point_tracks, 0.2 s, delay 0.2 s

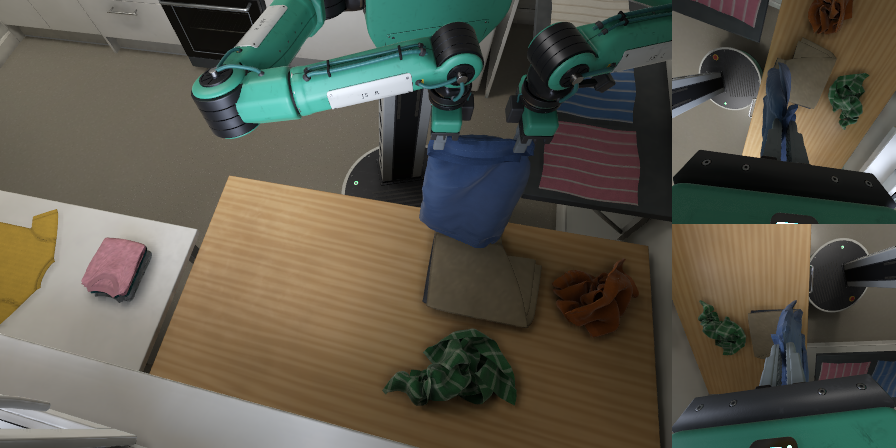R 200 -162 828, 10 44 89, 10 -90 43, 7. L 346 -152 805, 10 43 89, -10 90 -43, 7. Base. Camera 1984, -9 -43 -90
0: (446.6, 95.8, 0.721)
1: (438.2, 145.2, 0.822)
2: (438.2, 133.7, 0.834)
10: (539.6, 98.0, 0.698)
11: (519.6, 148.4, 0.799)
12: (518.3, 136.5, 0.811)
base: (0.000, 0.000, 0.000)

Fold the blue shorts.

0: (446.5, 95.6, 0.720)
1: (438.1, 144.5, 0.822)
2: (438.1, 134.1, 0.833)
10: (539.7, 97.7, 0.697)
11: (519.6, 147.4, 0.800)
12: (518.5, 137.0, 0.810)
